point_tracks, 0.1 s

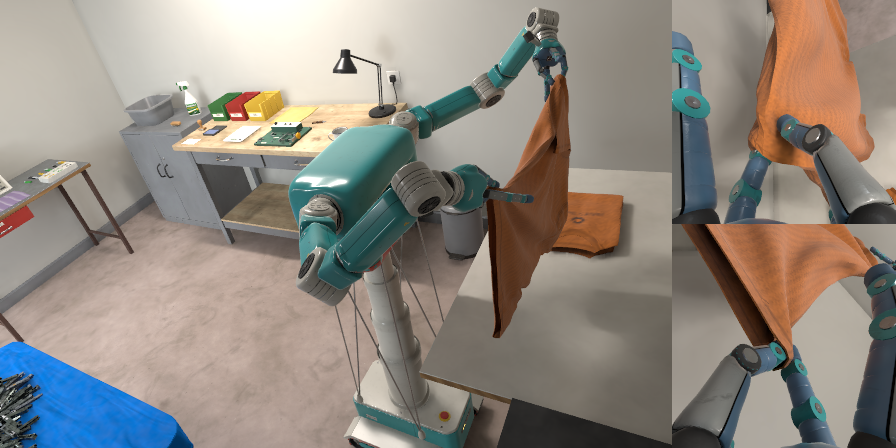R 299 -69 923, 77 -6 63, 16 -95 -28, 0, tips 0 -2 123, 75 0 122, 0 4 127, -75 0 122. L 590 -389 1314, -3 92 -40, -98 5 18, 0, tips 0 2 124, 82 0 120, 0 -11 126, -81 0 120. Base. Camera 2000, -23 -81 -54
0: (452.6, 187.4, 0.847)
1: (490.1, 191.9, 0.926)
2: (492.7, 181.8, 0.921)
3: (0.000, -0.002, 0.123)
4: (0.075, 0.000, 0.122)
5: (0.000, 0.004, 0.127)
6: (-0.075, 0.000, 0.122)
10: (546.0, 45.7, 1.361)
11: (548.4, 80.1, 1.316)
12: (556.3, 79.4, 1.312)
13: (0.000, 0.002, 0.124)
14: (0.082, 0.000, 0.120)
15: (0.000, -0.011, 0.126)
16: (-0.081, 0.000, 0.120)
base: (0.000, 0.000, 0.000)

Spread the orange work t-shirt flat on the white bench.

0: (452.2, 186.6, 0.848)
1: (489.8, 191.3, 0.927)
2: (492.5, 181.2, 0.921)
3: (0.000, 0.028, 0.096)
4: (0.076, 0.000, 0.122)
5: (0.000, -0.044, 0.080)
6: (-0.076, 0.000, 0.121)
10: (545.9, 45.4, 1.362)
11: (548.2, 79.8, 1.316)
12: (556.1, 79.1, 1.313)
13: (0.000, -0.031, 0.095)
14: (0.085, 0.000, 0.117)
15: (0.000, 0.033, 0.081)
16: (-0.084, 0.000, 0.117)
